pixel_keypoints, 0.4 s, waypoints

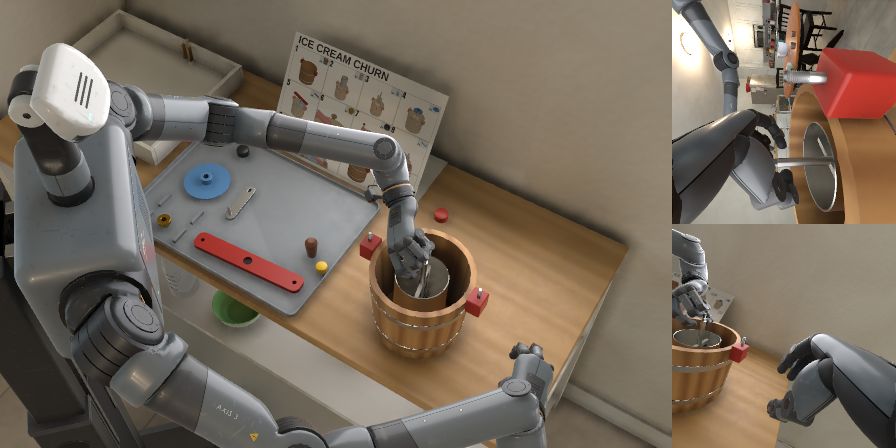R 310 261 1466, -5 15 99, 51 -85 15, 39, tips 17 19 124, 26 75 125, 6 75 124, -13 40 67. L 177 84 1641, 65 72 23, 40 -59 71, 17, tips 17 -23 107, 26 -69 109, 6 -44 73, -13 -40 65. Base. Camera 1572, -2 -61 -79

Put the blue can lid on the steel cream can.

R692721500664742500682694500t500500500i500500500m500500500r500500500 L545491499588546500581566498t500500500i500500500m500500501r500500501 B500500500
